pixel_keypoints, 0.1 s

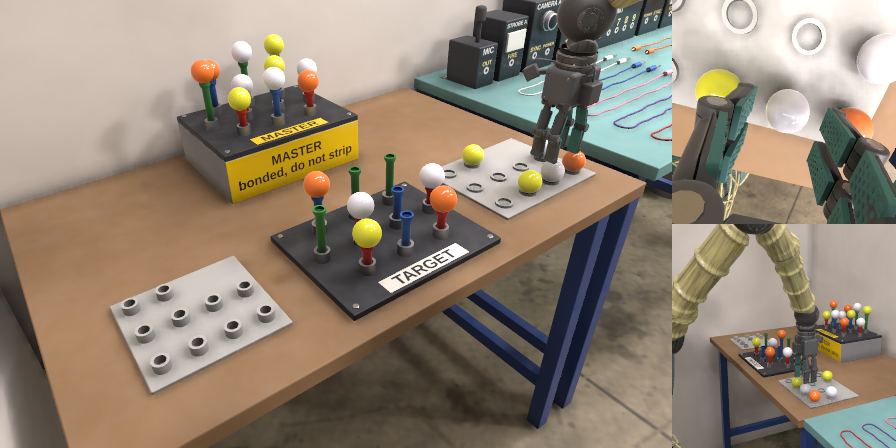R 407 -144 963, 3 83 56, 82 -34 45, 54. Camera 514, -4 -83 -56

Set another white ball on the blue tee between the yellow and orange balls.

R733289503707392503731376503
